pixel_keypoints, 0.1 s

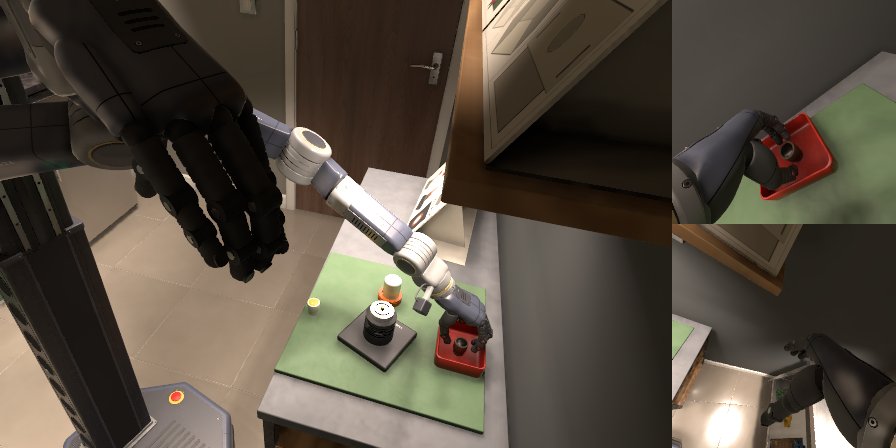R -91 -10 295, -6 81 59, 84 36 -40, 96, tips 15 -12 123, 21 106 124, 4 106 125, -13 107 122, -28 104 102. L 269 252 920, 4 82 56, -96 -12 25, 40, tips 14 -19 124, 24 -75 125, 6 -74 125, -10 -41 60, -22 -40 55. Base. Camera 1592, 6 -81 -59

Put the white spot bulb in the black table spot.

R341196499312439500433525499 L631612499608669500640677498t500501500i499500500m500500500r500499503l500500503 B500500500
